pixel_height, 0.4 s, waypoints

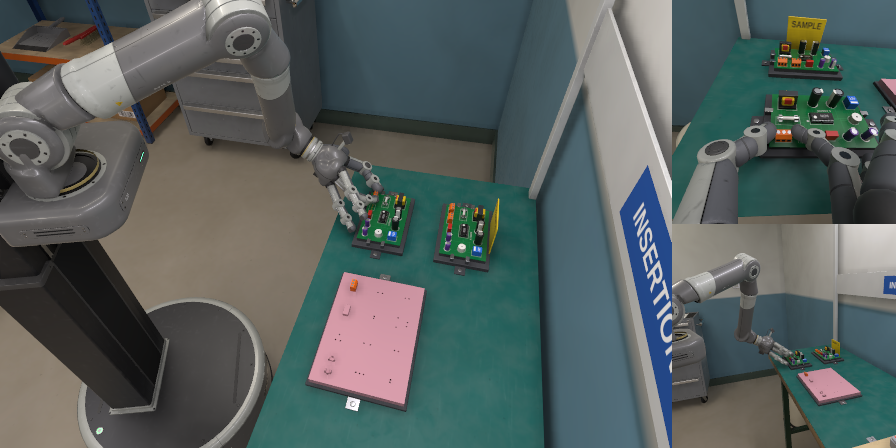R 64 768 834, 80 53 -29, -32 -3 -95, 18, tips 0 -22 176, 30 122 159, 0 19 178, -30 119 161. Camera 811, -3 73 69, 100 4 0

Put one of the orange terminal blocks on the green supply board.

R372191043500500500509t500495500i500499501m500504500r500500501
